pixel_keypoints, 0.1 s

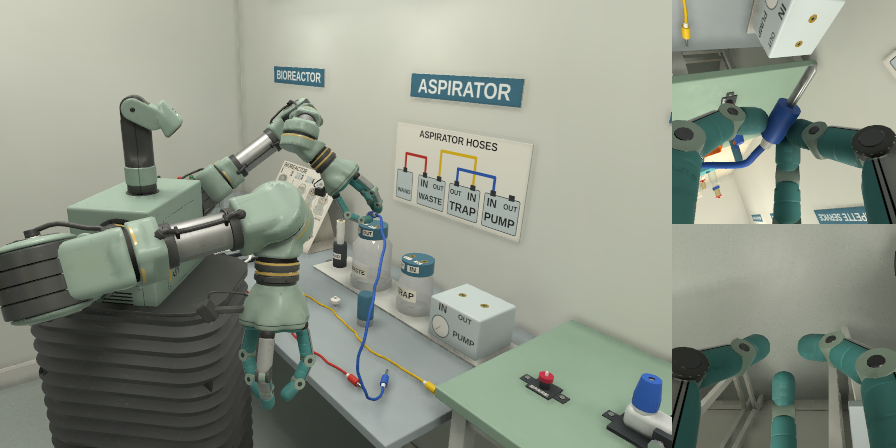R -86 226 672, -5 100 6, 11 -6 99, 25, tips 0 -20 147, 18 10 147, -18 10 147. L 89 -31 1139, 72 68 14, 16 -37 91, 11, tips 0 11 143, 21 -9 145, -6 0 144. Base. Camera 679, 2 -95 -31

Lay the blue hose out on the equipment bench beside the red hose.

R439617500431758497439737503t500500500i500500500m500500500 L500424500538476496537481504t500496498i486506494m512504493 B500500500
